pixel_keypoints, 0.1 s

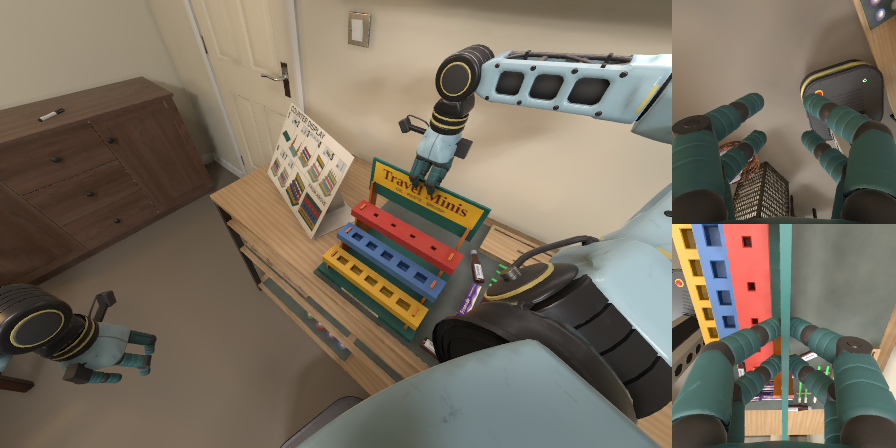R 200 -88 542, 0 66 76, 65 -58 50, 0, tips 19 -7 130, 19 8 131, -19 8 131, -19 -7 130. L -389 265 461, -1 68 73, 97 -18 17, 31, tips 19 23 131, 19 -24 131, -19 -24 131, -19 24 131. Base. Head -33 48. Camera 627, 0 -67 -74

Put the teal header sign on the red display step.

R603374520584449517588442517t500523486i500464474m500465475r500533476 L249676500313699501280712499t500499500i500500500m500500500r500500500 B500500500
